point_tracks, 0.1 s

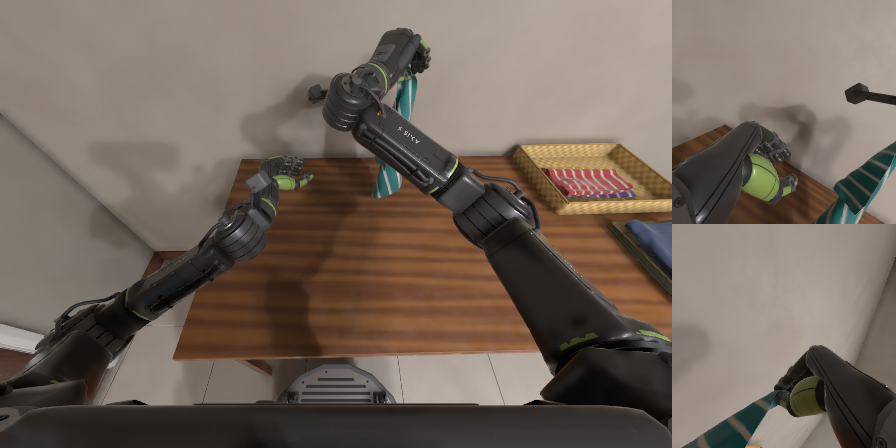R 148 -319 500, 65 -14 74, 15 -94 -31, 0, tips 13 38 125, 20 48 125, 3 47 125, -13 47 122, -28 49 109. L -74 -121 545, 71 -30 63, 60 72 -34, 24, tips 15 -27 124, 21 -66 126, 4 -67 126, -12 -67 122, -27 -69 109. Base. Head 0 52. Camera 1355, 0 -61 -79
0: (375.9, 45.1, 0.411)
1: (405.4, 74.1, 0.503)
2: (407.8, 63.1, 0.497)
3: (0.013, 0.038, 0.125)
4: (0.020, 0.048, 0.125)
5: (0.003, 0.047, 0.125)
6: (-0.013, 0.047, 0.122)
7: (-0.028, 0.049, 0.109)
10: (253.0, 179.2, 0.470)
11: (307.9, 175.6, 0.538)
12: (297.0, 163.0, 0.553)
13: (0.015, -0.027, 0.124)
14: (0.021, -0.066, 0.126)
15: (0.004, -0.067, 0.126)
16: (-0.012, -0.067, 0.122)
17: (-0.027, -0.069, 0.109)
base: (0.000, 0.000, 0.000)
head: (0.000, 0.906)

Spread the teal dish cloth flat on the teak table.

0: (375.0, 45.4, 0.416)
1: (407.4, 73.3, 0.504)
2: (409.9, 62.3, 0.497)
3: (0.017, 0.059, 0.116)
4: (0.019, 0.038, 0.120)
5: (0.004, 0.043, 0.123)
10: (258.8, 186.3, 0.480)
11: (312.0, 178.8, 0.545)
12: (300.2, 167.3, 0.562)
14: (0.021, -0.067, 0.125)
17: (-0.028, -0.069, 0.109)
head: (0.002, 0.905)
